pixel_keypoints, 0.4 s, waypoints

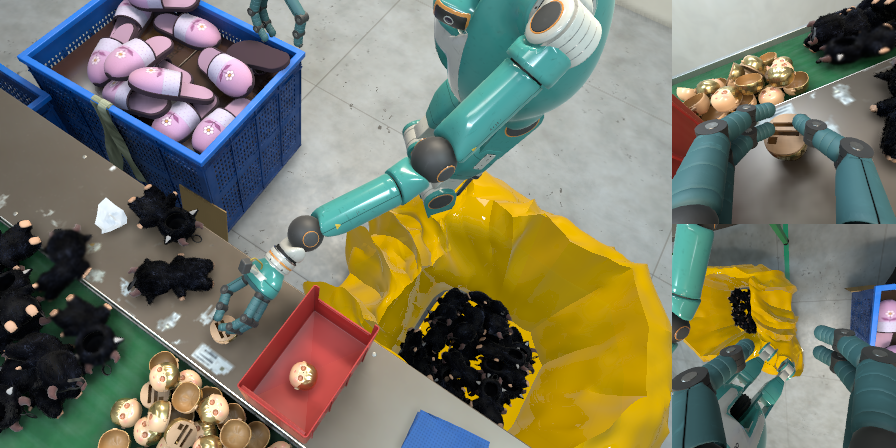R -106 -374 1056, 9 71 70, -81 -36 47, 60, tips 0 -39 145, 12 38 147, -12 38 146. L -219 190 1046, -68 73 -1, -59 -55 59, 17, tips 0 17 145, 12 -17 146, -12 -17 146. Camera 1824, 6 -48 -87

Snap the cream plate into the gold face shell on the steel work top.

R434132502462223500429210503t500500500i500500500m500500500 L430576501384631503394652499t500501501i500499500m500499500
